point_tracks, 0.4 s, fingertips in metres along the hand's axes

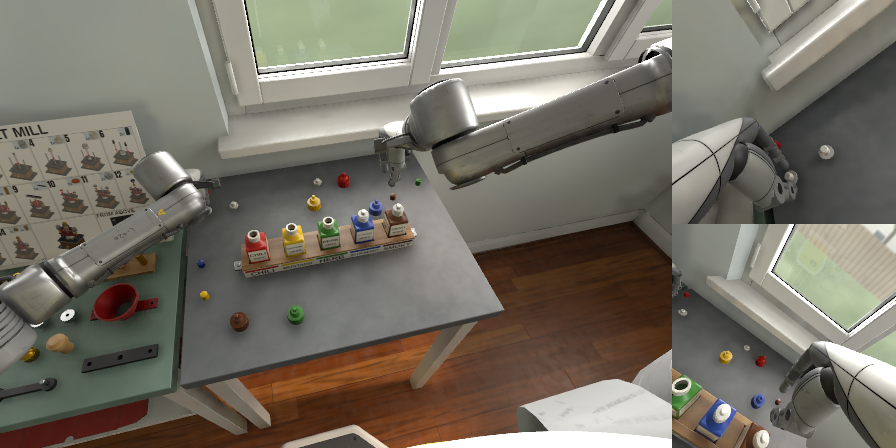R 109 -104 681, 0 63 78, -22 -76 61, 12, tips 15 30 134, 17 71 135, 7 47 80, -11 44 71. L -334 -46 845, 0 63 78, 23 76 -61, 9, tips 16 -33 134, 17 -69 135, 7 -47 80, -11 -44 71. Base. Head -13 51. Camera 656, 0 -63 -78
0: (395.9, 122.3, 0.587)
1: (390.3, 177.9, 0.671)
2: (385.2, 167.5, 0.690)
3 thumb: (0.015, 0.030, 0.134)
4 index: (0.017, 0.071, 0.135)
5 middle: (0.007, 0.047, 0.080)
6 ring: (-0.011, 0.044, 0.071)
10: (188.5, 169.9, 0.752)
11: (204.6, 209.4, 0.837)
12: (204.8, 201.2, 0.854)
13 thumb: (0.016, -0.033, 0.134)
14 index: (0.017, -0.069, 0.135)
15 middle: (0.007, -0.047, 0.080)
16 ring: (-0.011, -0.044, 0.071)
base: (0.000, 0.000, 0.000)
head: (-0.229, 0.890)

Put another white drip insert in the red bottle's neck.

0: (395.9, 122.3, 0.587)
1: (390.4, 178.0, 0.670)
2: (385.3, 167.5, 0.690)
3 thumb: (0.016, 0.030, 0.134)
5 middle: (0.007, 0.048, 0.079)
10: (188.8, 171.1, 0.754)
11: (205.0, 209.0, 0.841)
12: (205.1, 203.3, 0.853)
13 thumb: (0.016, -0.040, 0.133)
14 index: (0.017, -0.064, 0.134)
15 middle: (0.007, -0.047, 0.076)
16 ring: (-0.011, -0.044, 0.068)
